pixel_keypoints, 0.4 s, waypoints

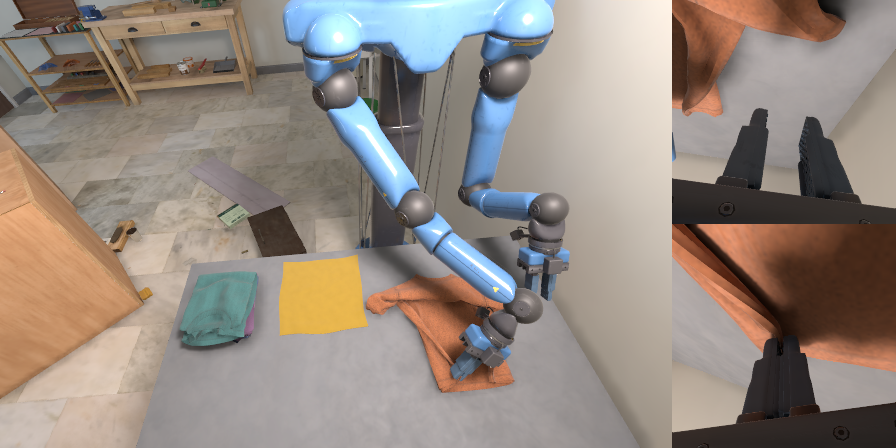R 294 357 752, -50 80 33, 87 45 22, 3. L 508 177 784, 8 95 29, 100 -8 0, 28. Base. Camera 1643, -6 -68 -73

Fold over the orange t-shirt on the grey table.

R649666495610712494625721501 L705537499709602499690605500 B500500500
